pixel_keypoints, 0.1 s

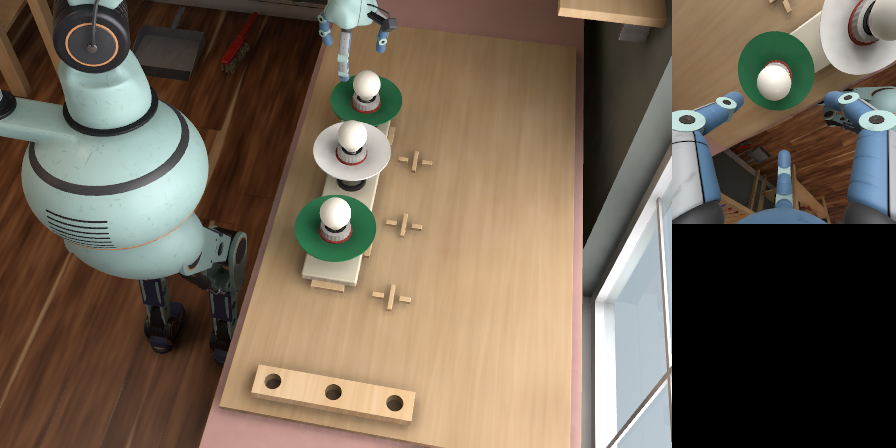R 28 -323 1442, 2 58 81, -95 25 -16, 100, tips 0 -58 146, 50 29 146, -49 29 146. Base. Camera 1187, -1 -59 -81

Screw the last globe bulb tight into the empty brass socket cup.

R499151490531219491468240490t500500500i500500500m500500500 B500500500
